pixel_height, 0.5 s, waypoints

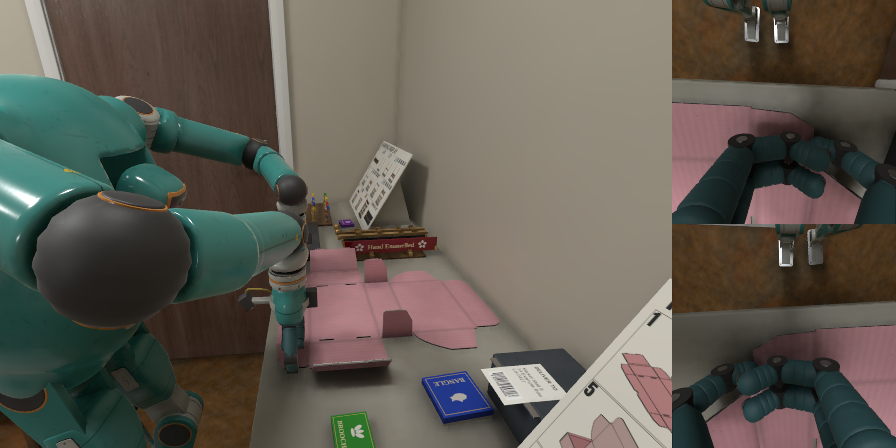R -83 424 502, 0 100 1, -8 -1 100, 0, tips 0 -34 129, 12 -22 97, -12 -22 97. L -107 424 777, 0 100 -1, -8 1 100, 0, tips 0 34 129, 12 21 97, -12 21 97. Base. Camera 425, -1 33 94, 100 2 0

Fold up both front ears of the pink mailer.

R293344021513499501501t500502501i500500500m500500500 L296274019487500499500t500497500i500500500m500500500 B500500500
